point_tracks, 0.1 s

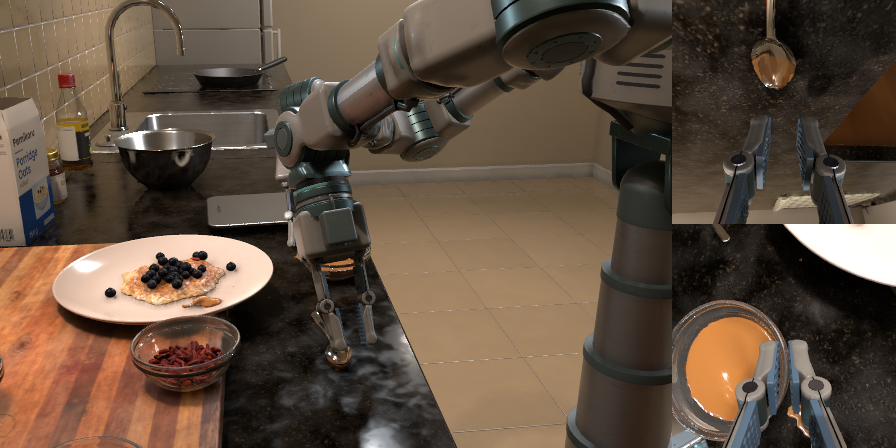R -51 21 993, -3 95 -30, -93 8 35, 6. L 17 116 726, 20 97 -15, 96 -17 23, 19. Base. Camera 401, 0 -94 -33
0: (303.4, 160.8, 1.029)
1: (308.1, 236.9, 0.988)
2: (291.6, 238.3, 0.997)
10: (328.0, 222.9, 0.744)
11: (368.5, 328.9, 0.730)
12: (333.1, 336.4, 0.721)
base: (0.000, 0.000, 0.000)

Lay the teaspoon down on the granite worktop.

0: (303.4, 160.9, 1.029)
1: (306.2, 237.2, 0.989)
2: (293.4, 238.2, 0.996)
10: (313.3, 212.0, 0.763)
11: (357.3, 312.8, 0.759)
12: (320.8, 322.4, 0.750)
